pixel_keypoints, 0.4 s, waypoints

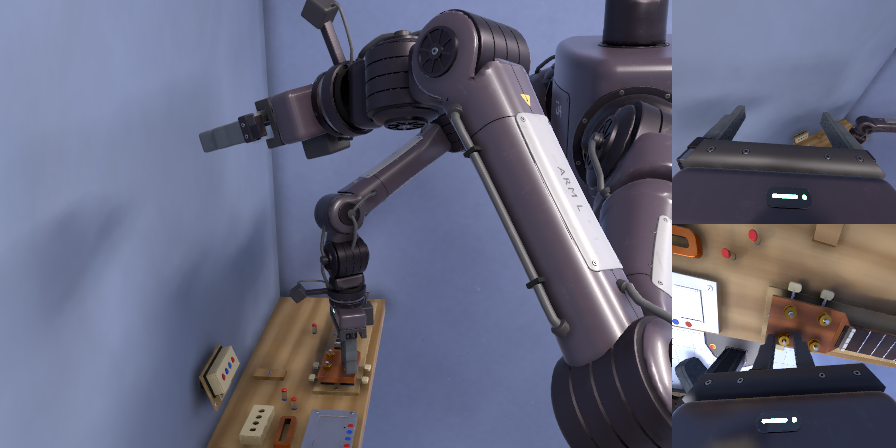R 24 253 1448, 3 95 31, -17 -30 94, 25. L -86 -102 841, -70 10 70, 65 -30 69, 110. Base. Camera 1592, -3 -95 -31

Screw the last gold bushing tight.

R510615500518707510506702489 L497320500460336500372376500 B500500500
